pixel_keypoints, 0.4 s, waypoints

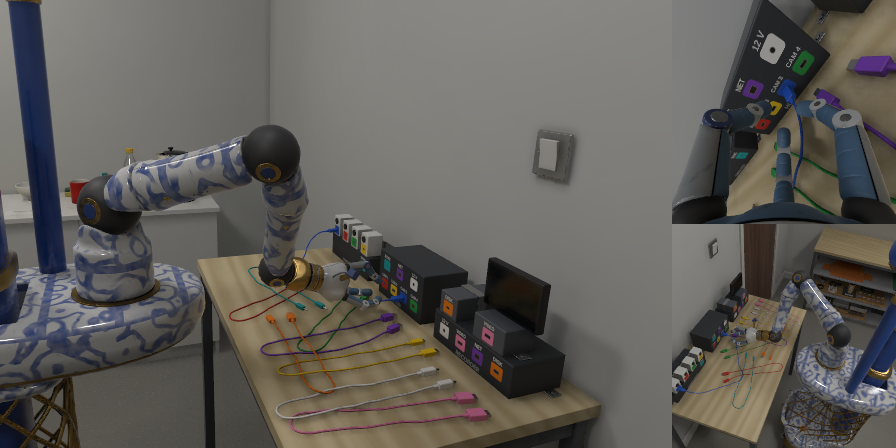R 87 155 1253, 85 23 47, -32 94 12, 34, tips 0 -25 146, 21 12 147, -22 12 147. Base. Camera 547, 4 -96 -27

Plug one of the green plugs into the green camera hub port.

R495564498527575530519601518t500500500i500500500m501500500
